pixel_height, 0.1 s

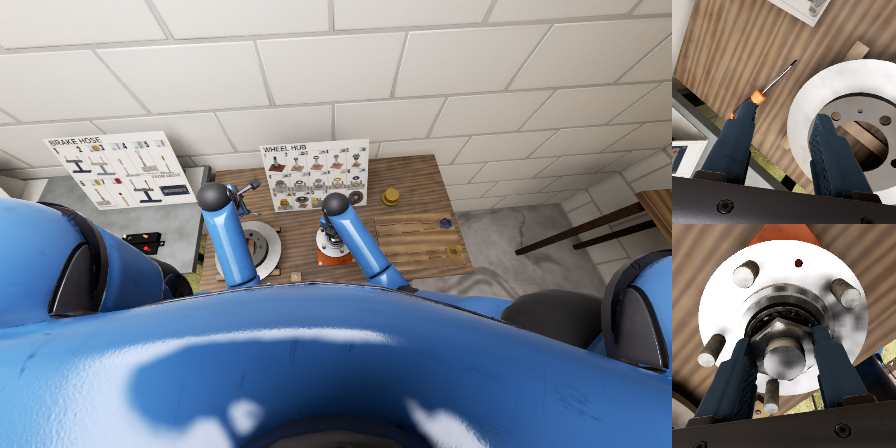R -1 779 298, 0 100 0, 89 0 -45, 45. L -318 671 363, -12 91 40, 42 41 -81, 44. Base. Camera 917, 0 92 40, 100 0 0

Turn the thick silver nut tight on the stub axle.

R335233139500556500491 L241204247 B500500500
